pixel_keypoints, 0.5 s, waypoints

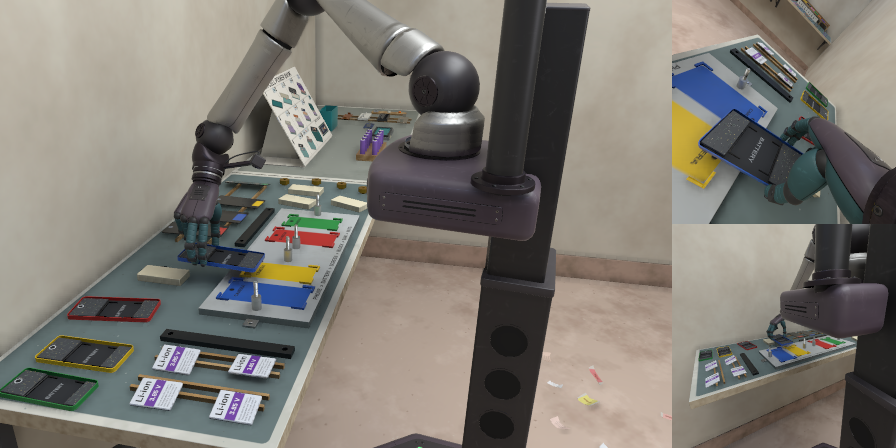R -262 54 1182, -2 92 38, -18 38 -91, 70, tips 15 4 124, 24 89 125, 6 89 125, -10 43 56, -22 41 51. Base. Camera 573, 1 -92 -39

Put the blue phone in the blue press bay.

R411488439420563436408588444t501520500i499490500m500491499r500500500l501499500 B500500500
